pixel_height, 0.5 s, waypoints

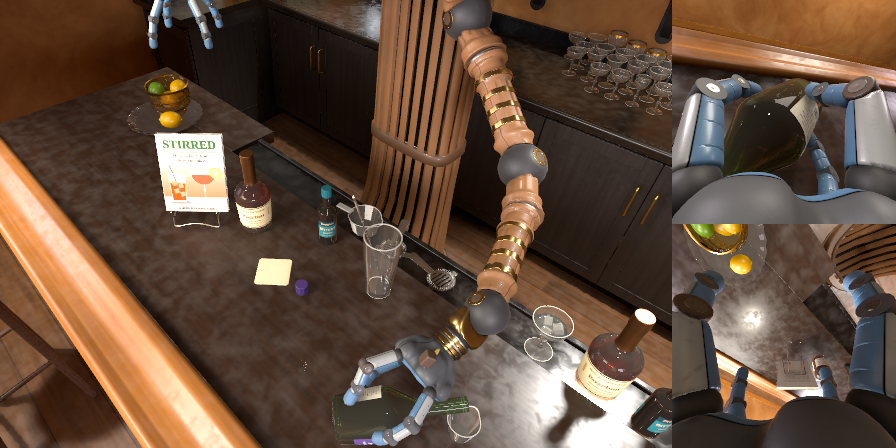R -435 531 1403, 0 100 0, 70 0 -71, 195, tips 0 -110 179, 109 0 179, 0 109 179, -109 0 179. L 61 830 393, -77 44 -47, -58 -79 21, 89, tips 0 52 178, 54 -1 178, -2 -56 178, -55 -1 178. Camera 908, 0 68 73, 100 0 0

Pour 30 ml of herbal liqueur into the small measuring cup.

R187031378500500500500 L368412085499500510485t500469488i455501481m502547480r547501480
